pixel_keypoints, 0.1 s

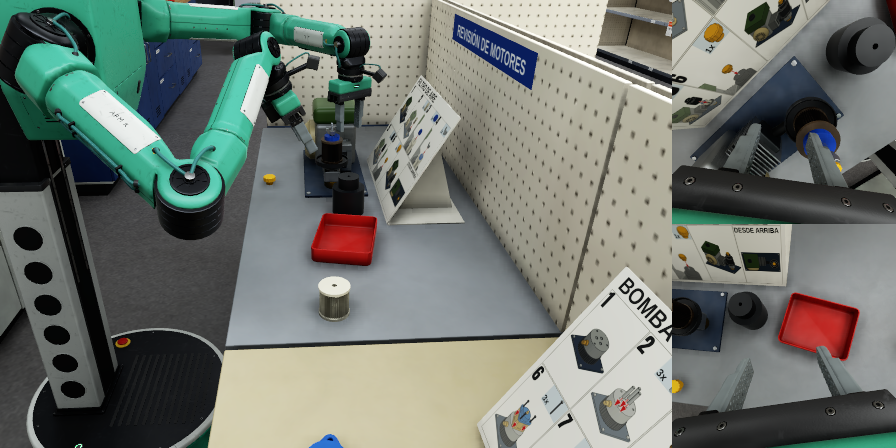R -65 -179 1155, 42 72 55, 31 45 -84, 72. L 35 -263 1423, -2 88 47, -76 30 -58, 52. Base. Camera 614, 1 -88 -47

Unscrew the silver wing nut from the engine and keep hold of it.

R442303500 L508281510498352512516345508 B500500500
